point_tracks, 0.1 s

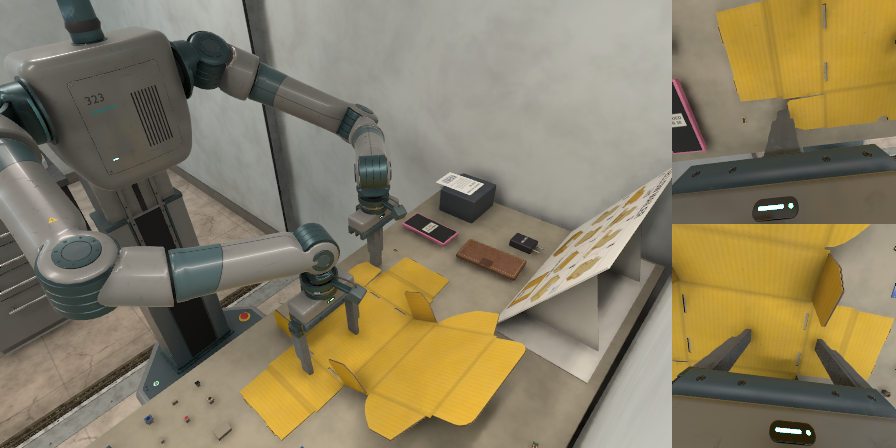R -10 252 838, 11 81 57, -71 46 -53, 120. L 101 93 1031, 9 79 60, -71 47 -52, 0. Base. Camera 715, -8 -80 -60
0: (323.2, 304.8, 0.770)
1: (353.7, 325.4, 0.875)
2: (304.8, 367.6, 0.801)
10: (373.5, 221.9, 0.959)
11: (372.2, 261.6, 1.026)
12: (377.4, 257.5, 1.036)
base: (0.000, 0.000, 0.000)

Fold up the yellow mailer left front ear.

0: (323.7, 308.8, 0.776)
1: (354.6, 329.0, 0.880)
2: (306.1, 371.5, 0.806)
10: (371.8, 217.6, 0.945)
11: (370.2, 258.5, 1.011)
12: (375.5, 254.4, 1.022)
base: (0.000, 0.000, -0.001)
